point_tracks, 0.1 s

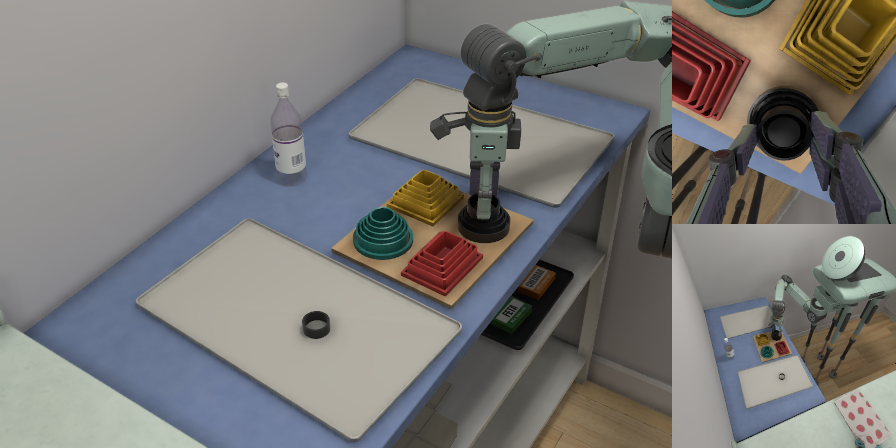R 232 -43 1334, 6 78 62, 13 -62 77, 50. Base. Camera 883, -6 -78 -62
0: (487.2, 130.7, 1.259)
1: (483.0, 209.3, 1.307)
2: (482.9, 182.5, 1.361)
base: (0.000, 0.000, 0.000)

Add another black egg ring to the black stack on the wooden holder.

0: (487.2, 134.9, 1.264)
1: (482.9, 211.8, 1.314)
2: (482.8, 187.1, 1.363)
